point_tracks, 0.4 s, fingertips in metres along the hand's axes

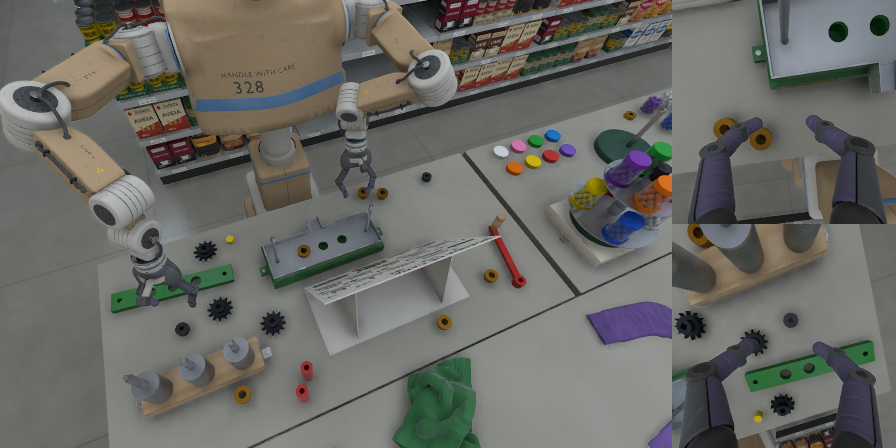R -375 180 819, -4 70 72, -100 -3 -3, 68, tips 0 -43 146, 0 42 147. L 63 -100 1092, 5 77 63, -96 22 -19, 51, tips 0 34 146, 0 -33 147. Base. Camera 944, 3 -54 -84
0: (155.1, 269.8, 0.733)
1: (191.4, 301.6, 0.820)
2: (152.6, 300.8, 0.818)
3 thumb: (0.000, -0.043, 0.146)
4 index: (0.000, 0.042, 0.147)
10: (355.0, 155.5, 1.016)
11: (344.7, 192.7, 1.085)
12: (366.5, 188.1, 1.098)
13 thumb: (0.000, 0.034, 0.146)
14 index: (0.000, -0.033, 0.147)
base: (0.000, 0.000, 0.000)

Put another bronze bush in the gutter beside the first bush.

0: (155.5, 269.6, 0.732)
1: (191.8, 301.4, 0.820)
2: (152.8, 300.6, 0.817)
10: (362.4, 150.1, 1.049)
11: (354.6, 186.5, 1.122)
12: (373.5, 178.3, 1.143)
